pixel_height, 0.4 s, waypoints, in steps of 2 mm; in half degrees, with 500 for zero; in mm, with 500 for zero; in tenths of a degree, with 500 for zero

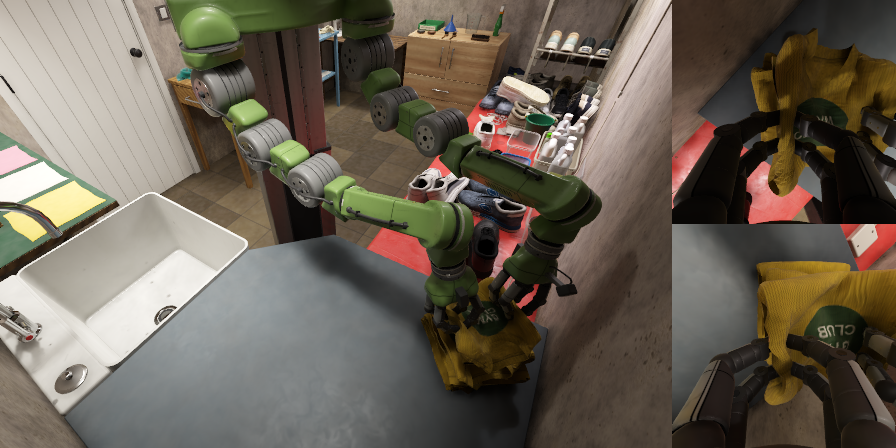R 220 618 344, 24 96 -14, 95 -20 24, 1, tips 19 -10 144, 18 7 143, -18 10 144, -18 -7 143. L 340 617 369, -16 96 -23, -97 -20 -16, 1, tips 18 11 144, 18 -6 142, -18 -7 143, -18 10 144. Base. Camera 1621, -3 69 72, 100 5 0

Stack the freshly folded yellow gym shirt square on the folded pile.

R452324493500501501499t499521488i500471483m500469481r500529481 L506313494501500499499t500478488i500528482m500530481r500468480 B500500500
